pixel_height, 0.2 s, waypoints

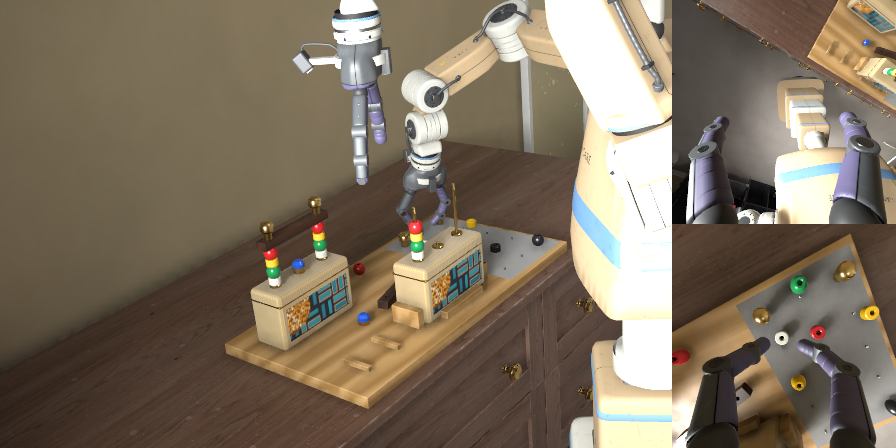R 92 775 1793, -9 97 24, 94 0 33, 31, tips 0 -24 146, 0 24 147. L 0 384 1130, 0 100 0, 19 0 98, 126, tips 0 75 146, 0 -74 147. Base. Camera 858, -5 39 92, 99 12 0

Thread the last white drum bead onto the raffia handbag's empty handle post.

R422221083500500500500t500501500i500499500 L371151474500500500500 B500500500
